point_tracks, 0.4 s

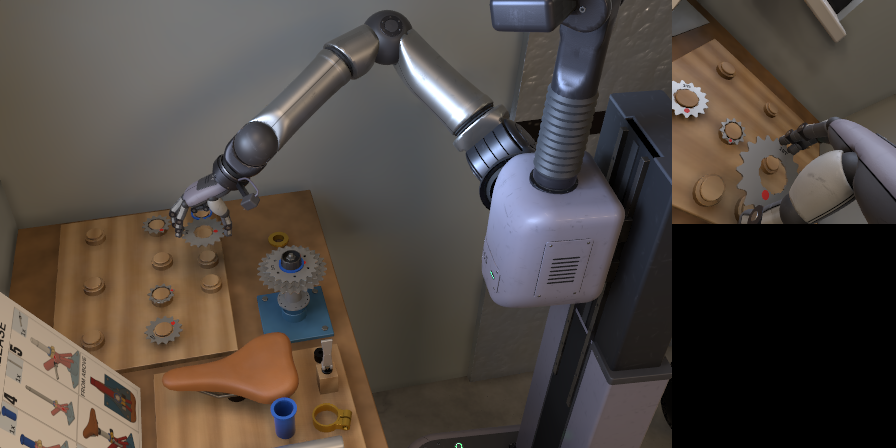R -229 11 1370, -2 76 65, -100 -3 1, 71, tips 13 -1 104, 20 82 106, 5 82 105, -8 35 50. Base. Camera 1044, -1 -76 -65
0: (196.9, 173.6, 1.292)
1: (229.1, 230.0, 1.369)
2: (177.1, 228.1, 1.370)
3: (0.013, -0.001, 0.104)
4: (0.020, 0.082, 0.106)
5: (0.005, 0.082, 0.105)
6: (-0.008, 0.035, 0.050)
base: (0.000, 0.000, 0.000)

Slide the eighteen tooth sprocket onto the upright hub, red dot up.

0: (239.6, 168.5, 1.240)
1: (266.5, 226.8, 1.318)
2: (221.1, 227.6, 1.314)
3: (0.013, 0.004, 0.105)
4: (0.020, 0.080, 0.106)
5: (0.005, 0.078, 0.105)
6: (-0.008, 0.034, 0.051)
